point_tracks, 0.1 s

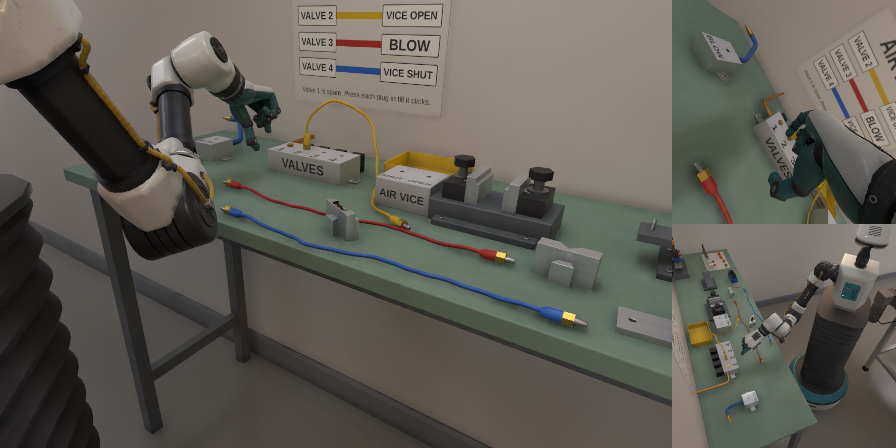R -151 -176 941, 33 79 52, 18 -59 78, 41, tips 15 8 117, 15 86 118, 6 44 74, -10 41 65, -21 39 59. Base. Camera 1181, 0 -91 -41
0: (235.8, 82.1, 0.879)
1: (256.8, 144.2, 0.917)
2: (266.0, 130.8, 0.965)
3: (0.015, 0.008, 0.117)
4: (0.015, 0.086, 0.118)
5: (0.006, 0.044, 0.074)
6: (-0.010, 0.041, 0.065)
7: (-0.021, 0.039, 0.059)
base: (0.000, 0.000, 0.000)

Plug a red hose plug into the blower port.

0: (240.8, 83.1, 0.867)
1: (257.5, 145.5, 0.913)
2: (265.5, 135.9, 0.948)
3: (0.016, 0.020, 0.106)
4: (0.016, 0.074, 0.108)
5: (0.006, 0.044, 0.073)
6: (-0.010, 0.041, 0.066)
